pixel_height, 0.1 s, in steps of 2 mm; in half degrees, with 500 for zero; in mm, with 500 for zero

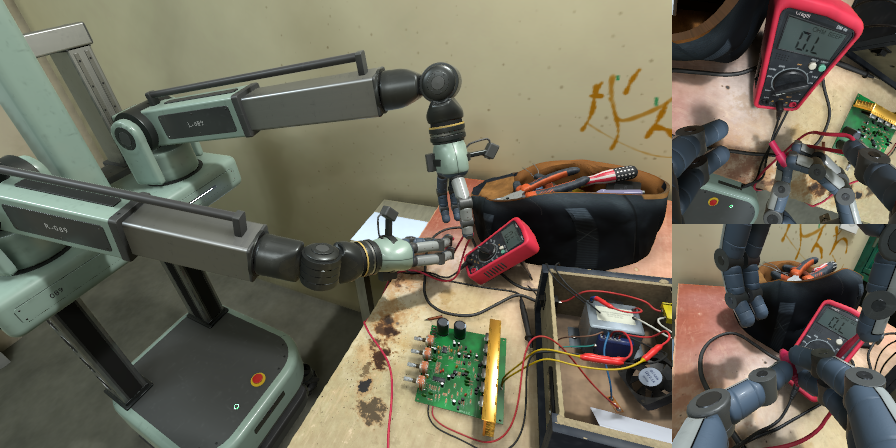R 118 454 551, 85 30 44, 52 -29 -80, 0, tips 0 -2 143, 12 12 148, -12 18 149. L 157 422 569, 5 94 -33, 0 -33 -94, 91, tips 0 56 145, 12 -52 147, -12 -52 146. Camera 1288, -9 56 82, 99 17 0

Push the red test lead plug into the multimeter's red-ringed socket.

R438243415500500501501t500519489i500477488m500470486 L458219434498499500527t500518498i500489500m500489500
